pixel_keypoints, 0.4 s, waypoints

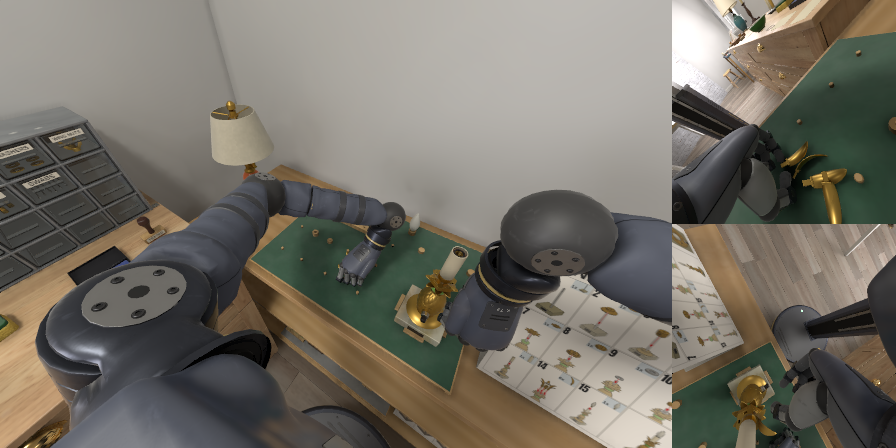R 210 133 384, 11 11 99, -12 99 -10, 12, tips 15 28 125, 15 66 126, 7 44 74, -10 40 66, -21 39 59. L 47 157 695, 0 71 71, 77 -45 45, 6, tips 17 -32 106, 18 -62 107, 6 -43 73, -10 -40 65, -21 -39 59. Base. Camera 612, 0 -70 -71

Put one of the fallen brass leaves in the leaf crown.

R673658500628604501627638500t500500500i500500500m500500500r500500500l499500499 L517540500517576497513581503t500496501i500504500m500500501r500500501l500500501
